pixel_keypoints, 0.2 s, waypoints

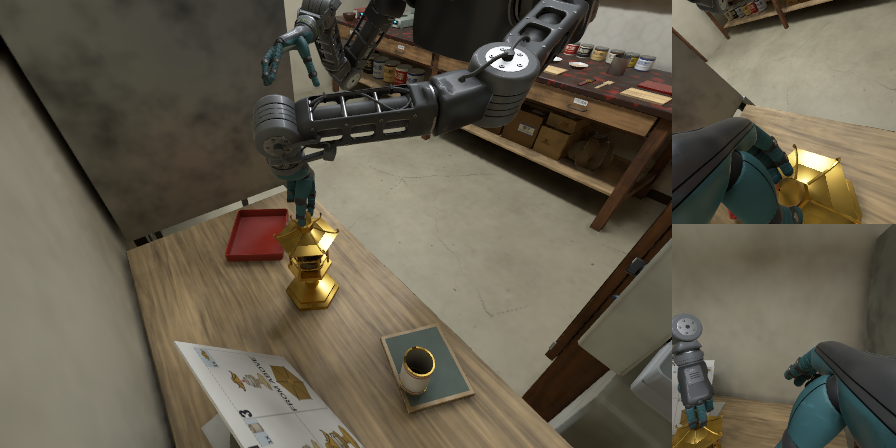R -101 -346 791, 13 99 2, -86 12 -50, 96, tips 15 -12 123, 21 106 124, 4 106 125, -13 107 122. L -65 -18 682, 0 89 45, -8 45 -89, 33, tips 15 -23 124, 23 -71 126, 6 -71 125, -10 -40 66. Camera 690, -2 -75 -66

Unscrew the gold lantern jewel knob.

R451209500 L473401492458493500477479496t500500500i500500500m500501500r500500499
